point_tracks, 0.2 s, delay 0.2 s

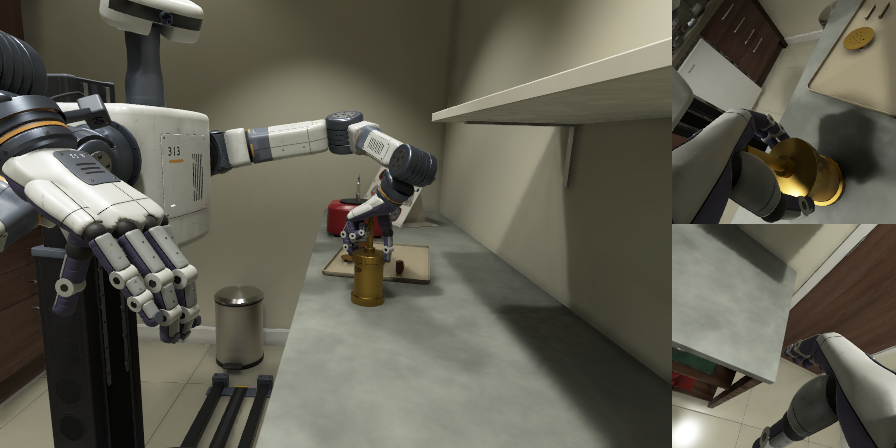R -181 73 365, -3 98 19, 98 7 -19, 96, tips 15 -12 123, 21 106 124, 4 106 125, -13 107 122, -28 104 102. L 71 63 933, -3 98 19, 77 14 -62, 67, tips 20 -3 124, 23 -86 125, 5 -85 124, -10 -43 56, -22 -42 51. Base. Camera 1147, 3 -98 -19
0: (113.6, 167.5, 0.342)
1: (64.9, 301.9, 0.376)
2: (185.4, 315.8, 0.354)
3: (0.015, -0.012, 0.123)
4: (0.021, 0.106, 0.124)
5: (0.004, 0.106, 0.125)
6: (-0.013, 0.107, 0.122)
7: (-0.028, 0.104, 0.102)
10: (369.8, 197.1, 0.911)
11: (384.2, 255.4, 0.906)
12: (351.5, 248.1, 0.960)
13: (0.020, -0.003, 0.124)
14: (0.023, -0.086, 0.125)
15: (0.005, -0.085, 0.124)
16: (-0.010, -0.043, 0.056)
17: (-0.022, -0.042, 0.051)
base: (0.000, 0.000, 0.000)

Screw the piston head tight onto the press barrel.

0: (116.5, 167.6, 0.343)
1: (67.4, 301.6, 0.377)
2: (187.8, 315.7, 0.355)
10: (370.3, 198.1, 0.912)
11: (381.3, 255.8, 0.912)
12: (354.5, 249.3, 0.958)
13: (0.018, -0.020, 0.124)
14: (0.023, -0.078, 0.125)
15: (0.005, -0.078, 0.124)
16: (-0.011, -0.042, 0.056)
